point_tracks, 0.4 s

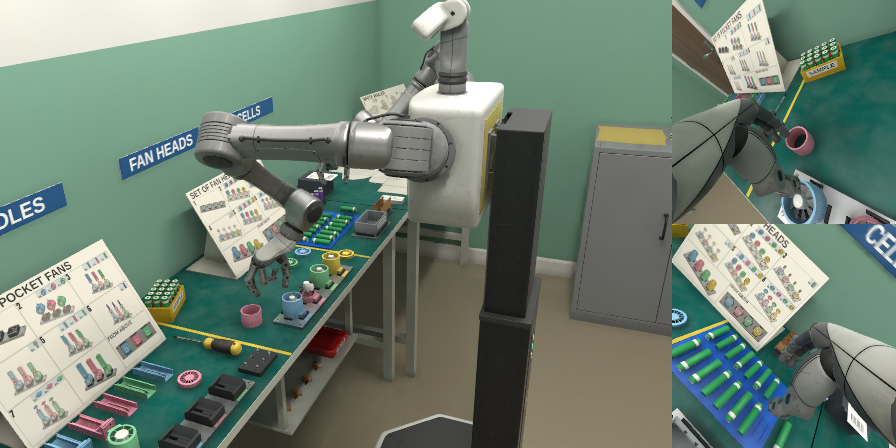R -5 -155 2101, 3 92 40, -99 -3 14, 56, tips 13 15 134, 25 87 136, 7 87 136, -11 43 71. L -174 164 1552, 4 92 40, 89 -21 39, 61, tips 12 -12 134, 26 -89 136, 7 -89 135, -11 -43 71. Base. Camera 863, -4 -92 -40
0: (332.5, 147.2, 2.053)
1: (344.1, 179.8, 2.096)
2: (323.1, 179.4, 2.106)
3: (0.013, 0.015, 0.134)
4: (0.025, 0.087, 0.136)
5: (0.007, 0.087, 0.136)
6: (-0.011, 0.043, 0.071)
10: (265.3, 244.2, 1.504)
11: (283.5, 281.2, 1.568)
12: (254.9, 289.0, 1.536)
13: (0.012, -0.012, 0.134)
14: (0.026, -0.089, 0.136)
15: (0.007, -0.089, 0.135)
16: (-0.011, -0.043, 0.071)
base: (0.000, 0.000, 0.000)

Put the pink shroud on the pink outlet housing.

0: (332.4, 147.2, 2.053)
1: (344.1, 179.9, 2.096)
2: (323.0, 179.5, 2.106)
3: (0.013, 0.014, 0.134)
4: (0.025, 0.086, 0.136)
6: (-0.011, 0.044, 0.071)
10: (246.4, 255.6, 1.489)
11: (264.3, 291.5, 1.559)
12: (237.2, 301.9, 1.515)
